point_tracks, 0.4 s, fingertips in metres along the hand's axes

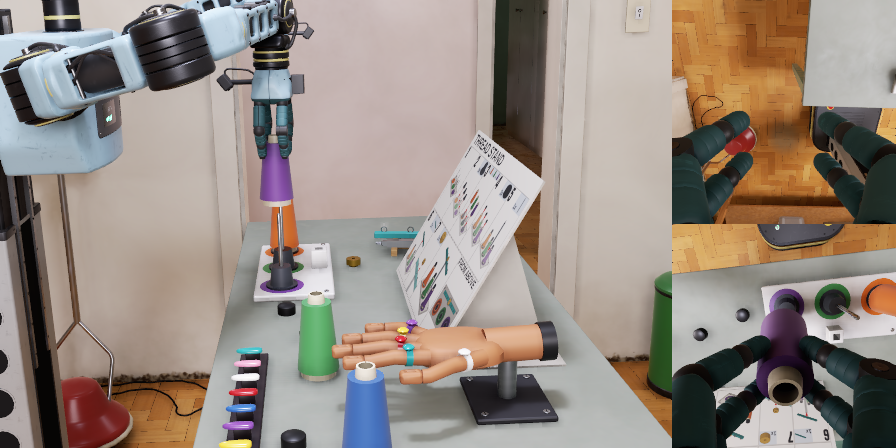R -103 -127 1403, 2 97 26, 6 -26 96, 20, tips 19 -17 130, 19 19 130, -19 19 131, -19 -18 130. L -138 -320 1905, 2 96 27, 6 27 -96, 50, tips 19 33 131, 19 -33 131, -19 -33 131, -19 33 131. Base. Camera 510, -3 -96 -27
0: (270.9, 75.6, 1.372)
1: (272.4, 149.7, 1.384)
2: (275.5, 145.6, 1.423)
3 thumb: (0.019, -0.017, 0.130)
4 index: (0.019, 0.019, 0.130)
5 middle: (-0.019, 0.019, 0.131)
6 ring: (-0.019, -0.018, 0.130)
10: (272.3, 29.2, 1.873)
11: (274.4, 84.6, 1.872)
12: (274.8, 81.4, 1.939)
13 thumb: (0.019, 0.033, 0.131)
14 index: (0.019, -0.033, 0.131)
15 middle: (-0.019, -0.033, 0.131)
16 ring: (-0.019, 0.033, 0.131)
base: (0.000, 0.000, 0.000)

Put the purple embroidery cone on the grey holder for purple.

0: (271.3, 79.2, 1.376)
1: (273.8, 152.3, 1.396)
2: (275.7, 149.6, 1.420)
3 thumb: (0.018, -0.006, 0.126)
4 index: (0.019, 0.001, 0.123)
5 middle: (-0.019, 0.000, 0.124)
6 ring: (-0.019, -0.001, 0.123)
10: (272.2, 28.9, 1.872)
11: (274.3, 84.4, 1.871)
12: (274.7, 81.2, 1.938)
16 ring: (-0.019, 0.032, 0.131)
